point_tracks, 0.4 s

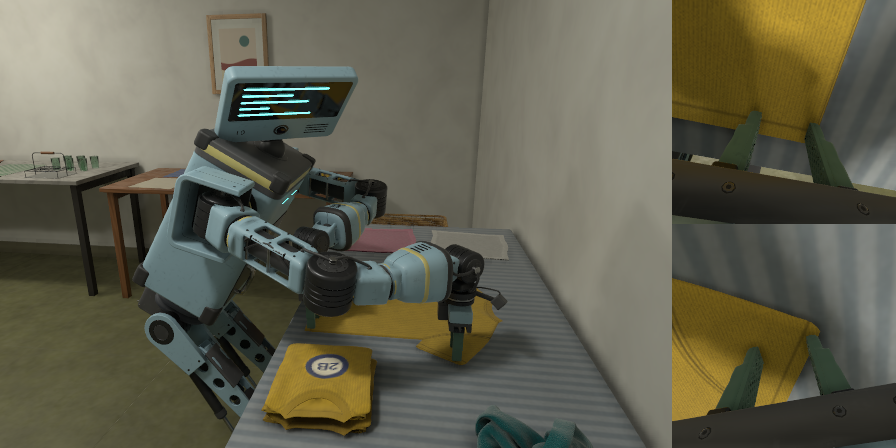R 272 284 1087, 1 96 29, -15 29 -94, 45. L -58 244 1234, 2 96 28, -16 28 -95, 45. Base. Camera 1388, -1 -96 -29
0: (458.2, 299.7, 1.052)
1: (453.7, 340.3, 1.118)
2: (456.0, 355.6, 1.057)
10: (311.0, 274.3, 1.200)
11: (309.8, 323.5, 1.204)
12: (314.9, 311.7, 1.265)
base: (0.000, 0.000, 0.000)

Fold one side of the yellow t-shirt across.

0: (458.1, 300.5, 1.053)
1: (453.7, 340.9, 1.119)
2: (456.1, 356.4, 1.057)
10: (311.0, 275.2, 1.201)
11: (309.7, 324.4, 1.205)
12: (314.9, 312.5, 1.266)
